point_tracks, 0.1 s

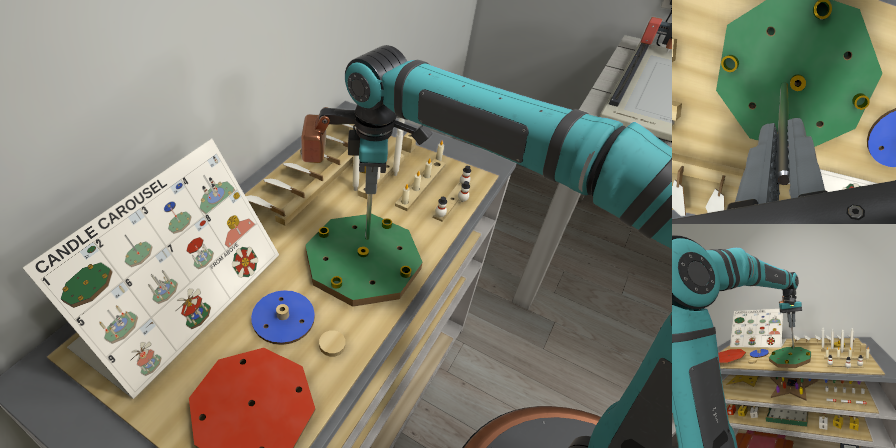R 67 -75 979, 0 71 70, -7 70 -71, 9. Base. Camera 834, 0 -72 -70
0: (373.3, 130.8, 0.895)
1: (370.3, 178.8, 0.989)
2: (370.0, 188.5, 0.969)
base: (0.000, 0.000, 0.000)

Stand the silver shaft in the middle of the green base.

0: (369.0, 142.2, 0.890)
1: (366.1, 191.2, 0.980)
2: (365.9, 198.1, 0.966)
